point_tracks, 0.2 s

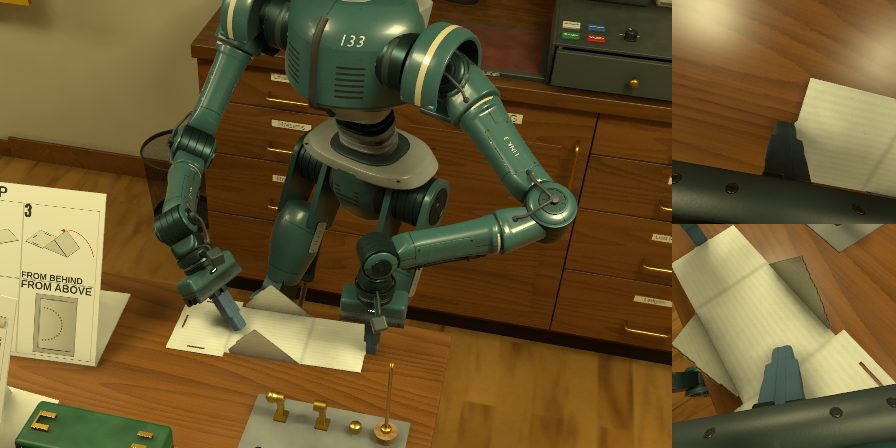R -178 179 1704, 51 85 16, -59 47 -66, 0. L 64 216 1673, -1 79 61, -98 -12 13, 0. Base. Camera 1202, 3 -79 -61
0: (201.1, 266.3, 1.685)
1: (240.0, 319.0, 1.711)
2: (232.8, 325.0, 1.698)
10: (373.7, 294.4, 1.599)
11: (365.4, 343.9, 1.674)
12: (376.6, 345.5, 1.672)
base: (0.000, 0.000, 0.000)

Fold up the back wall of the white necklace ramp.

0: (201.9, 269.9, 1.690)
1: (240.3, 322.4, 1.716)
2: (233.1, 328.4, 1.703)
10: (370.6, 286.6, 1.589)
11: (361.6, 336.4, 1.665)
12: (372.8, 338.1, 1.662)
